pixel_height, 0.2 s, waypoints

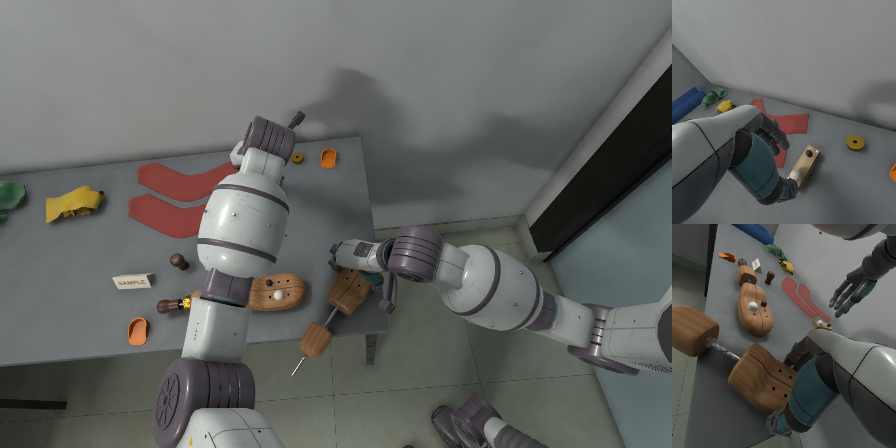R -13 785 294, 0 100 0, -84 0 55, 77, tips 21 7 153, 29 105 154, 5 103 154. L -242 701 540, 8 99 8, 88 -3 -47, 52, tips 21 -22 153, 33 -94 155, 9 -94 154. Base. Camera 813, -7 87 49, 100 8 0

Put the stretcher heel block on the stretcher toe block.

R356275027500500500485t502532497i501481498m501487498 L273161104498499503501t500500500i500500500m500499500 B500500500
